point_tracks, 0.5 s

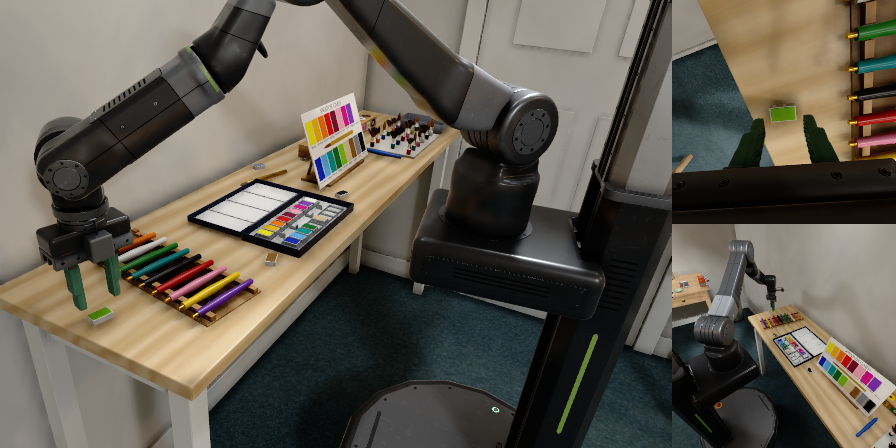R -357 104 738, -7 89 45, 64 -31 71, 41. Base. Camera 497, 7 -89 -45
0: (83.0, 221.1, 0.684)
1: (75.8, 301.1, 0.717)
2: (115.5, 284.4, 0.759)
base: (0.000, 0.000, 0.000)

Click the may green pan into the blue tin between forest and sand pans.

0: (83.5, 223.5, 0.685)
1: (75.9, 303.4, 0.718)
2: (115.3, 286.6, 0.761)
